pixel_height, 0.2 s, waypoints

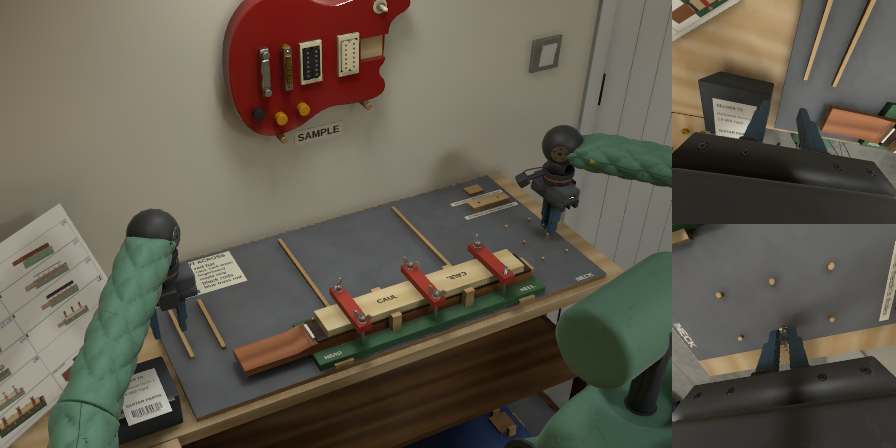R 481 1102 1572, -1 100 0, -44 0 90, 13. L -314 1016 1131, 0 100 0, 90 0 43, 38. Base. Camera 1150, -1 57 82, 100 1 0

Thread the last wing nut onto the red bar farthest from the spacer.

R546225049500500500487 L168326134 B500500500
